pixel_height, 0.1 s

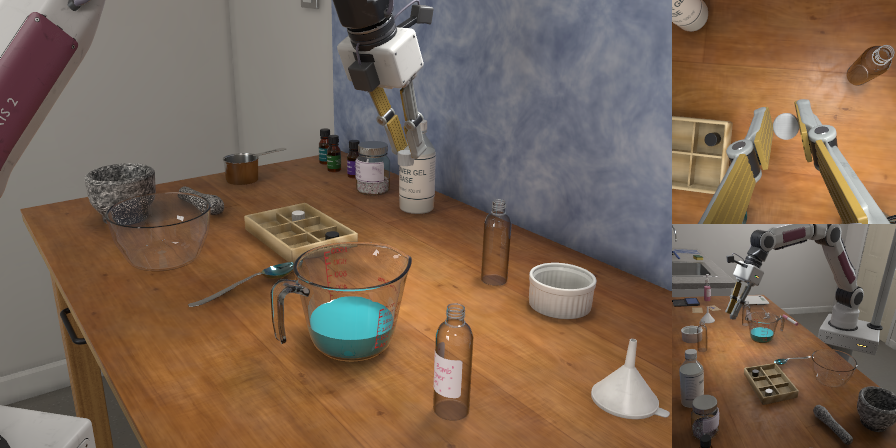R 100 275 1031, 29 90 31, 73 0 -68, 23. Camera 485, -1 36 93, 100 2 0

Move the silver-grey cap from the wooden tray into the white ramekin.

R448145214502512497495
